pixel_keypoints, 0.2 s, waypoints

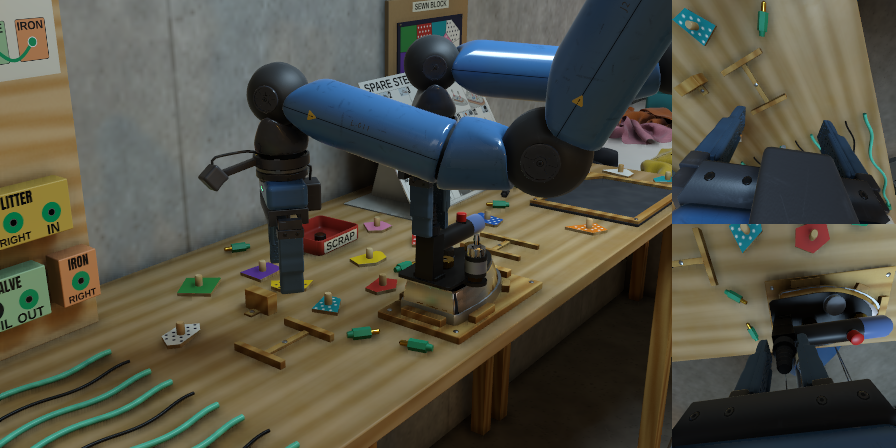R 133 -1 1155, 3 94 33, 59 -28 76, 34. L -64 56 1049, 2 94 33, 19 32 -93, 94. Base. Camera 536, -2 -94 -33

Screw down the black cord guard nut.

R595375500589505502597492497 B500500500
